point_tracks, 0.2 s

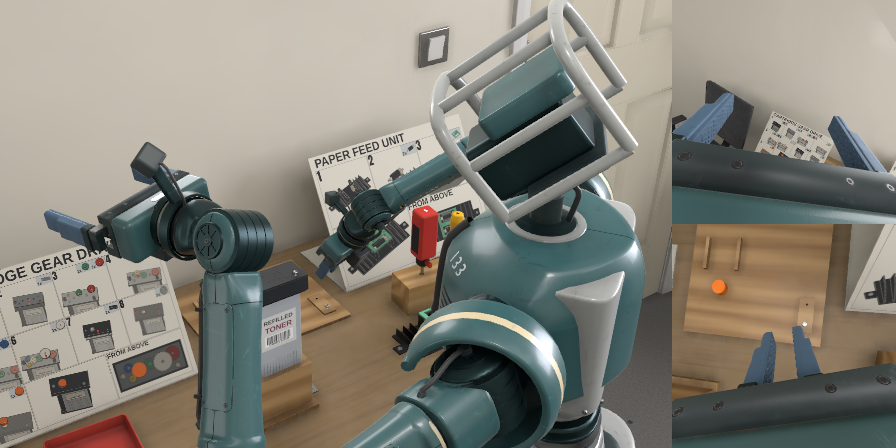R -19 90 1871, -40 56 73, 64 -40 66, 21. L -259 -31 1028, -77 -23 60, 63 -46 63, 110. Base. Camera 1184, 0 -86 -52
0: (350.4, 235.1, 1.784)
1: (319.1, 272.4, 1.857)
2: (332.2, 263.7, 1.884)
10: (172.0, 219.6, 0.957)
11: (144.1, 170.2, 1.069)
12: (51.3, 222.3, 0.987)
base: (0.000, 0.000, 0.000)

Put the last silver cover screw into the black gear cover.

0: (351.0, 250.0, 1.824)
1: (321.4, 284.7, 1.902)
2: (335.3, 276.5, 1.927)
10: (172.1, 219.7, 0.957)
11: (144.1, 170.2, 1.069)
12: (51.3, 222.4, 0.987)
